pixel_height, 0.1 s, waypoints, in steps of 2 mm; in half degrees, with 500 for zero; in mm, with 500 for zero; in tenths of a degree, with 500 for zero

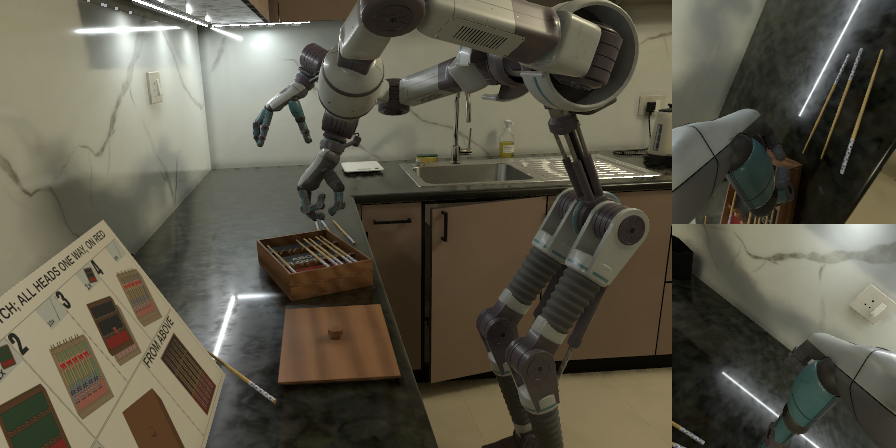R -164 218 1690, 0 100 0, -98 0 -18, 119, tips 21 -14 152, 30 130 154, 6 130 154. L -37 383 1393, 25 87 -42, 91 -35 -21, 3, tips 24 -41 133, 26 -75 136, 9 -54 93. Base. Camera 1284, -1 28 96, 100 4 0

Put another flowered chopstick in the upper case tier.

R283139533500500500500i500500500m500500500 L325221443516473520501t500500500i500501500m500500501 B500500500
